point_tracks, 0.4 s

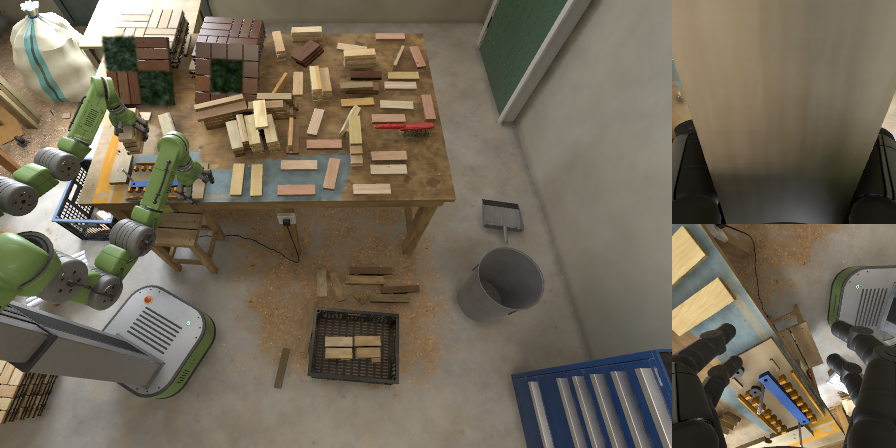R -514 -129 1354, -2 45 89, -46 79 -41, 90, tips 18 -53 147, 18 53 147, -18 53 147, -18 -53 147. L -833 -366 1505, -2 45 89, -99 12 -8, 43, tips 18 29 145, 18 -30 146, -18 -31 146, -18 29 146. Base. Camera 2091, 2 -45 -89
0: (187.1, 169.9, 1.247)
1: (207.1, 177.8, 1.376)
2: (189.0, 199.6, 1.331)
3: (0.018, -0.053, 0.147)
4: (0.018, 0.053, 0.147)
5: (-0.018, 0.053, 0.147)
6: (-0.018, -0.053, 0.147)
10: (120.9, 114.6, 1.398)
11: (127.8, 136.0, 1.503)
12: (143.4, 134.5, 1.508)
13: (0.018, 0.029, 0.145)
14: (0.018, -0.030, 0.146)
15: (-0.018, -0.031, 0.146)
16: (-0.018, 0.029, 0.146)
base: (0.000, 0.000, 0.000)

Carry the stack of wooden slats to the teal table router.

0: (187.1, 169.9, 1.247)
1: (207.1, 177.8, 1.376)
2: (188.9, 199.7, 1.331)
10: (120.7, 114.3, 1.397)
11: (129.5, 135.6, 1.502)
12: (141.5, 134.5, 1.506)
13: (0.018, 0.001, 0.134)
14: (0.017, 0.006, 0.132)
15: (-0.019, 0.008, 0.129)
16: (-0.019, -0.006, 0.132)
base: (0.011, 0.020, -0.003)
